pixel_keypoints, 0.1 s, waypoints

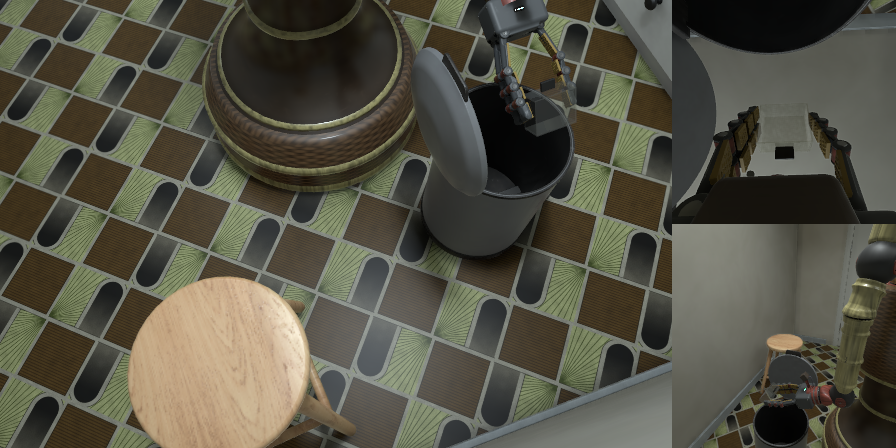R 335 -195 910, 33 94 -3, 94 -33 9, 70. Camera 1267, -4 -38 -92

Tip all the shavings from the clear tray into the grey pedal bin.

R680216500681331501729308501
